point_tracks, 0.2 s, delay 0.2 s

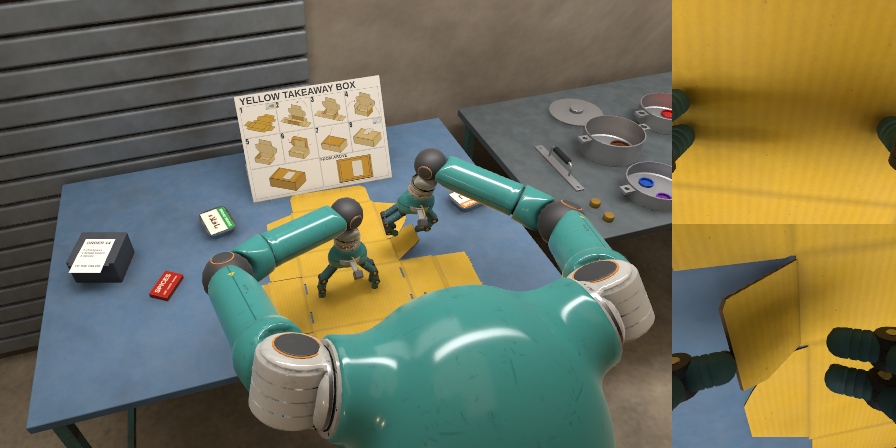R 174 19 1393, -15 64 75, -98 3 -22, 47, tips 0 -34 129, 12 30 131, -12 30 131. L 30 150 1328, 3 73 68, -96 21 -17, 111, tips 0 66 146, 12 -63 147, -12 -63 147. Base. Camera 1029, -3 -73 -68
0: (416.0, 198.3, 1.303)
1: (416.1, 230.0, 1.400)
2: (391.0, 230.7, 1.385)
3: (0.000, -0.034, 0.129)
4: (0.012, 0.030, 0.131)
5: (-0.012, 0.030, 0.131)
10: (346.4, 250.7, 1.246)
11: (321.0, 291.5, 1.316)
12: (373.2, 279.1, 1.339)
13: (0.000, 0.066, 0.146)
14: (0.012, -0.063, 0.147)
15: (-0.012, -0.063, 0.147)
base: (0.000, 0.000, 0.000)

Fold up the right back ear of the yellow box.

0: (387.2, 207.3, 1.304)
1: (386.8, 238.8, 1.399)
2: (365.4, 239.4, 1.386)
3: (0.000, -0.024, 0.129)
10: (346.2, 254.2, 1.254)
11: (324.5, 294.1, 1.325)
12: (370.5, 282.9, 1.345)
13: (0.000, 0.054, 0.148)
14: (0.012, -0.062, 0.147)
15: (-0.012, -0.064, 0.147)
base: (0.000, 0.000, 0.001)
